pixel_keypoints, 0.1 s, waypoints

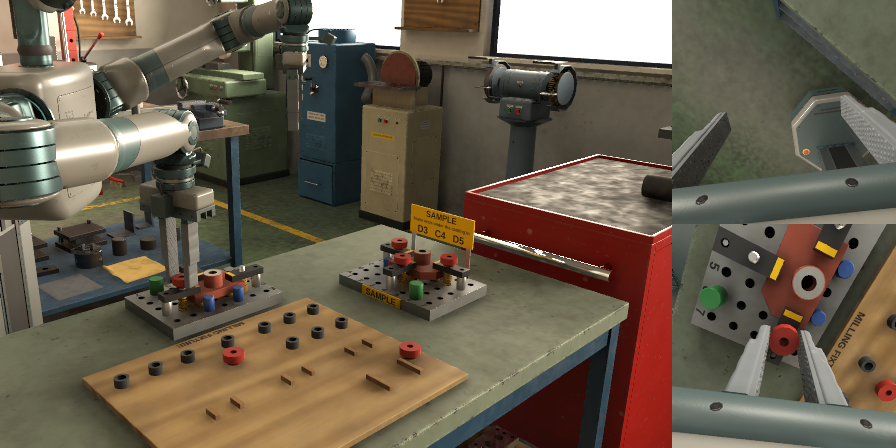R -271 94 1192, -1 95 31, 86 17 -48, 32. L -99 -252 1654, -1 95 31, -2 31 -95, 128. Base. Camera 540, 1 -95 -31

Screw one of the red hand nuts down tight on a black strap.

R342481500345571506347585494 L458270500456352500461338500 B499500500
